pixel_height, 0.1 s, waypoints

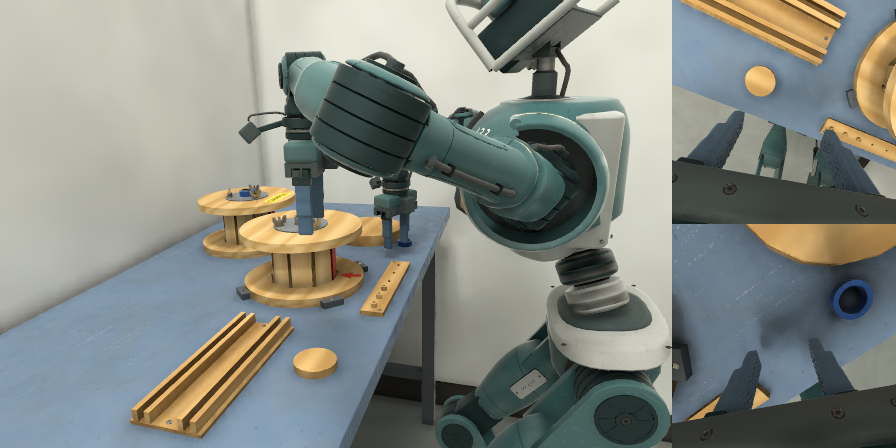R 131 385 1163, 0 100 0, 71 0 70, 50. L -46 199 728, -1 100 1, 15 -1 99, 80. Base. Camera 424, -1 28 96, 100 5 0

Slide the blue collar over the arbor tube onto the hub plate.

R400236039 L311217224500500500500 B500500500
